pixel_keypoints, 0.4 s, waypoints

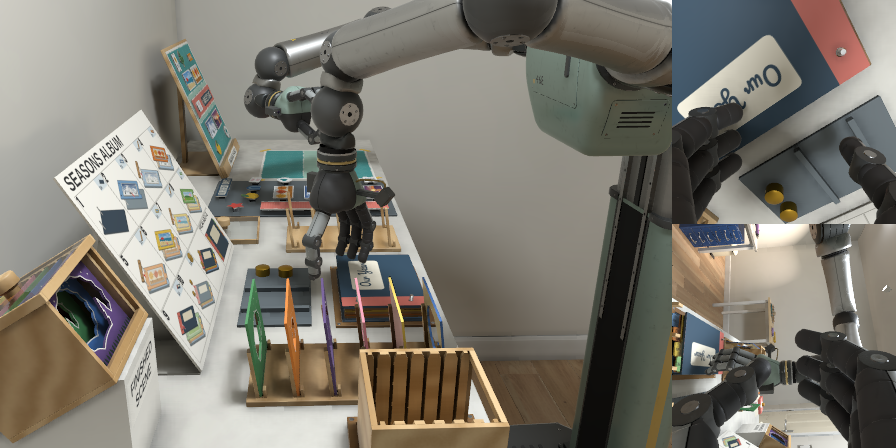R -16 -201 1227, 62 29 -73, 2 -94 -35, 20, tips 0 -20 145, 23 18 146, 0 18 147, -23 18 147. L 0 53 1022, -1 94 34, -60 27 -76, 79, tips 0 55 145, 23 -40 146, 0 -42 146, -23 -42 146. Base. Camera 471, 1 -94 -35

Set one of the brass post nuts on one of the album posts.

R455327500491358501491324499t500500500i500501500m500500500r500500500 L472434524469553530476529516t500484500i500515500m500515500r500515500 B500500500
